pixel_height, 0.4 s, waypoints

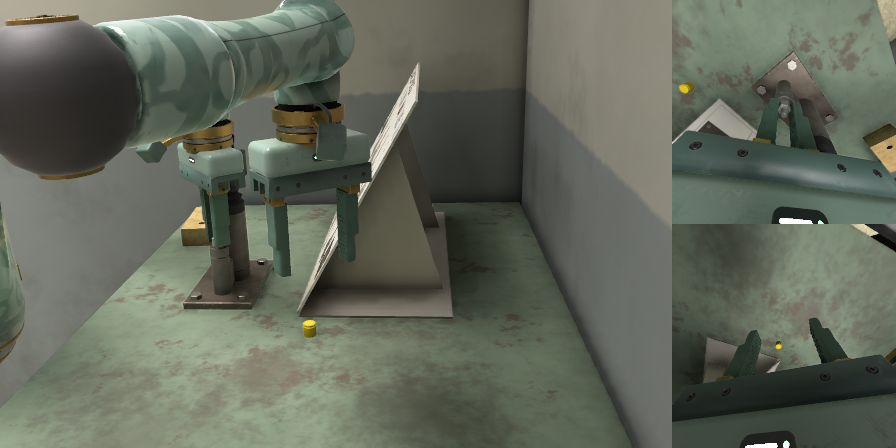R -33 254 669, -1 100 -1, -88 -1 -48, 62. L -174 305 898, 0 100 0, -53 0 85, 15. Base. Camera 400, -1 31 95, 100 5 0

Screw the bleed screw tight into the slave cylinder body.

R314254146500500500500 L216234095500416500515 B500500500
